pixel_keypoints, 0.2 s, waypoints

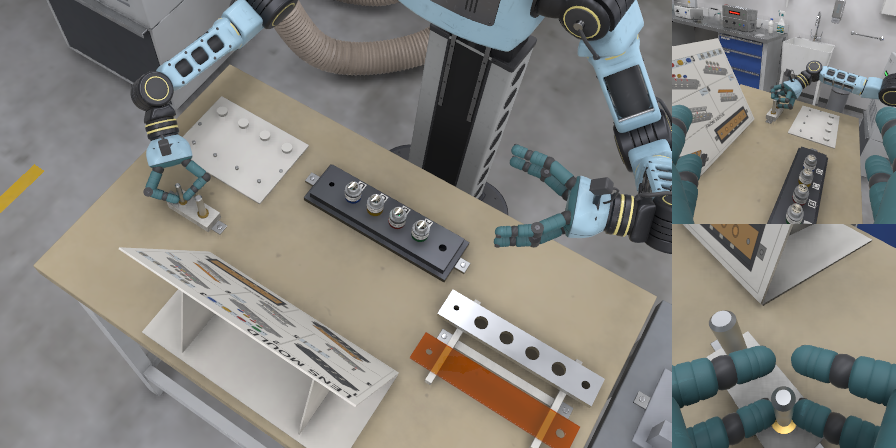R -290 -34 1343, 24 96 12, -95 26 -15, 7, tips 19 -12 109, 19 12 109, -19 12 109, -19 -12 109. L 257 -40 1033, -95 -18 24, 26 -90 34, 112, tips 19 66 131, 19 -66 131, -19 -66 131, -19 66 131. Base. Camera 1201, 1 -49 -87

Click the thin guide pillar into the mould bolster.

R331380499353470499343474500t500504500i500495500m500496499r500504499 L758479500681399500665518500 B501500500
